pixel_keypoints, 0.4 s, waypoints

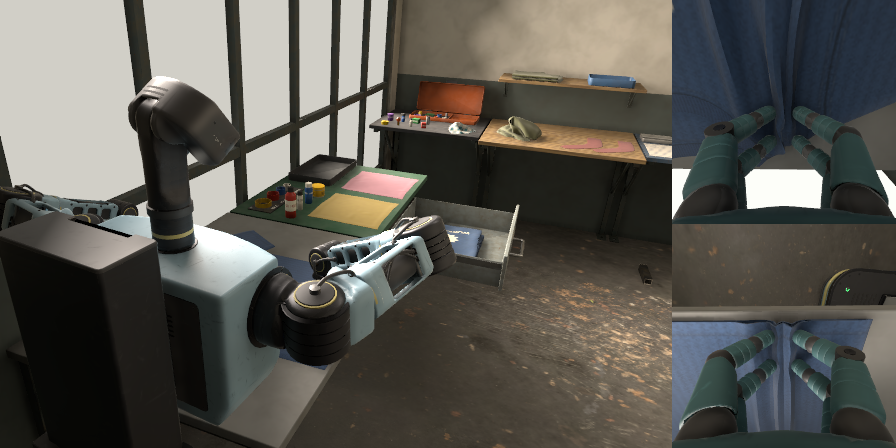R -23 277 1245, -3 91 41, -38 37 -85, 17, tips 19 -17 131, 19 17 130, -19 16 130, -19 -16 130. L -573 174 1444, -2 91 40, -38 36 -85, 16, tips 18 17 131, 19 -16 130, -19 -16 130, -19 17 131. Base. Camera 1512, 3 -91 -40

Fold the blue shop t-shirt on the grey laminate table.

R491608502492668496489675508t500515494i500479492m500478491r500522491 L290536502294595507299590497t500487495i500518494m500518494r500482493
